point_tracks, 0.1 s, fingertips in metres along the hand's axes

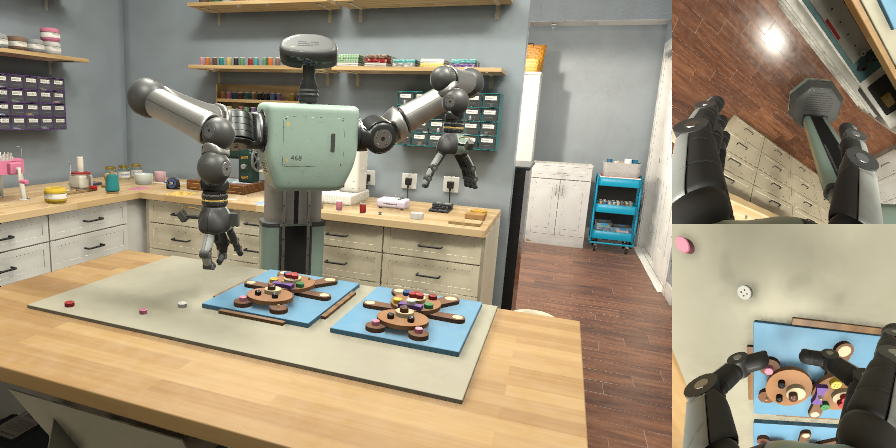R -283 101 1333, -2 98 19, 18 -19 97, 31, tips 0 -25 129, 23 102 129, 0 23 130, -23 103 129. L 334 -122 1671, -4 98 19, -95 2 -31, 126, tips 0 76 145, 23 -74 147, 0 -74 147, -23 -74 147. Base. Camera 1324, 4 -98 -19
0: (214.1, 215.7, 1.310)
1: (210.7, 268.6, 1.309)
2: (219.0, 263.0, 1.358)
3 thumb: (0.000, -0.025, 0.129)
4 index: (0.023, 0.102, 0.129)
5 middle: (0.000, 0.023, 0.130)
6 ring: (-0.023, 0.103, 0.129)
10: (451.2, 140.7, 1.648)
11: (425.7, 181.7, 1.648)
12: (469.6, 181.7, 1.694)
13 thumb: (0.000, 0.076, 0.145)
14 index: (0.023, -0.074, 0.147)
15 middle: (0.000, -0.074, 0.147)
16 ring: (-0.023, -0.074, 0.147)
base: (0.000, 0.000, 0.000)

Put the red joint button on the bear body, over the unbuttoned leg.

0: (186.7, 215.9, 1.298)
1: (183.1, 269.3, 1.296)
2: (191.7, 263.8, 1.345)
3 thumb: (0.000, -0.025, 0.130)
5 middle: (0.000, 0.024, 0.130)
6 ring: (-0.023, 0.102, 0.129)
10: (451.1, 140.8, 1.648)
11: (425.6, 181.8, 1.648)
12: (469.4, 181.8, 1.694)
